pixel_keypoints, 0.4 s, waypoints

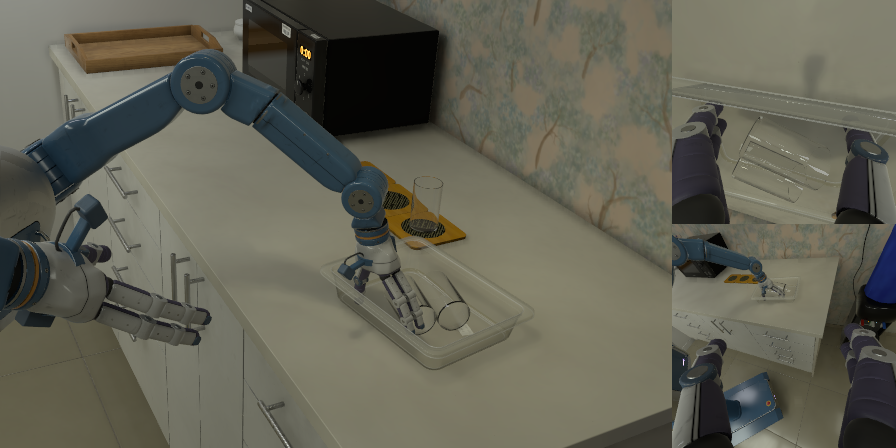R -194 65 857, 48 14 86, 74 46 -49, 126, tips 0 -75 146, 12 74 147, -12 74 147. L 89 154 1520, 17 88 43, -62 -24 74, 126, tips 0 75 145, 12 -74 147, -12 -74 147. Camera 892, 6 -88 -47

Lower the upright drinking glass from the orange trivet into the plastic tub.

R216580500264544500355651499 L532546492516614492570654491i500500500
